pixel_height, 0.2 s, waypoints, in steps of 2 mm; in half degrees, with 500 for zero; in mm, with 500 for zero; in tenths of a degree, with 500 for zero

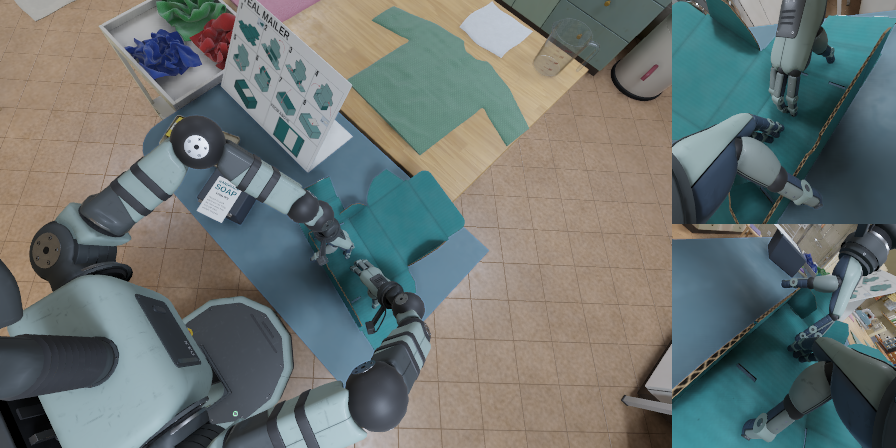R 130 945 158, -9 100 -2, -48 -3 88, 81, tips 15 -18 99, 18 97 99, 2 98 100, -10 99 97. L 39 919 232, -31 90 -29, -90 -38 -21, 81, tips 13 12 103, 18 -89 104, 4 -89 105, -10 -89 102. Base. Camera 1814, 5 94 33, 100 -6 0

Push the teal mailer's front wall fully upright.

R363287428495501500500t502501501i500500500m497494503r500500500 L329257443497501504493t498494502i500500500m499499501r499498500 B500500500
